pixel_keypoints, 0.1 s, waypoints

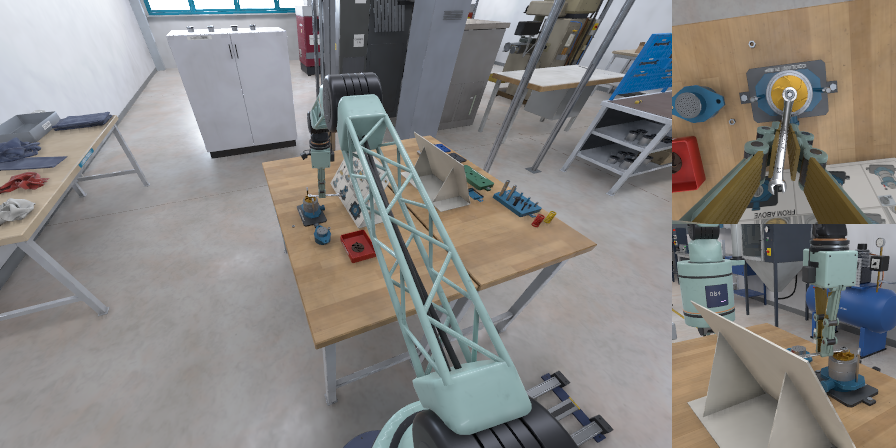R -68 -154 1259, 0 75 66, -8 -66 75, 12. Camera 858, 0 -75 -67

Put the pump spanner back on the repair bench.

R484419498485452503485450495
